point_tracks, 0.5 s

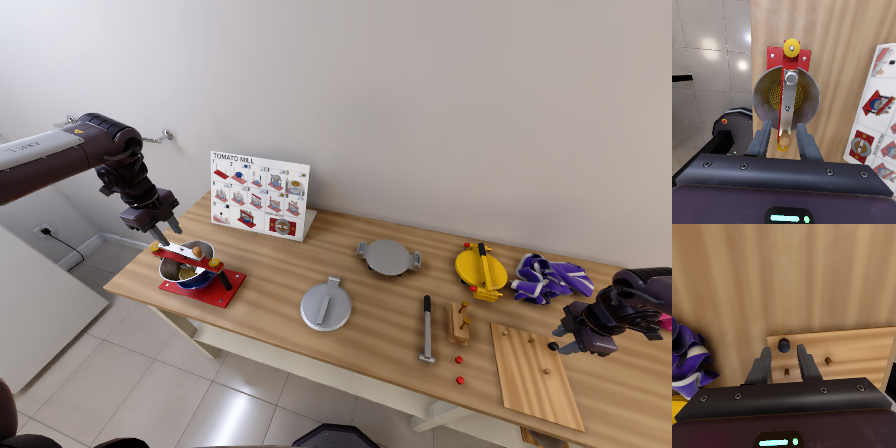R 611 318 645, 1 71 71, -27 68 -68, 36. L -451 32 650, 0 71 71, 29 -68 68, 36. Base. Head 4 45. Camera 732, 0 -71 -71
0: (594.7, 322.3, 0.560)
1: (557.1, 330.5, 0.664)
2: (564.9, 351.7, 0.625)
10: (144.9, 200.6, 0.566)
11: (177.2, 227.6, 0.669)
12: (161.8, 242.1, 0.632)
base: (0.000, 0.000, 0.000)
head: (0.075, 0.781)

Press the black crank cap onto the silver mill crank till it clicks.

0: (588.2, 326.5, 0.575)
1: (552.0, 333.5, 0.680)
2: (559.0, 354.4, 0.641)
10: (144.9, 200.5, 0.566)
11: (177.3, 227.6, 0.669)
12: (161.8, 242.1, 0.632)
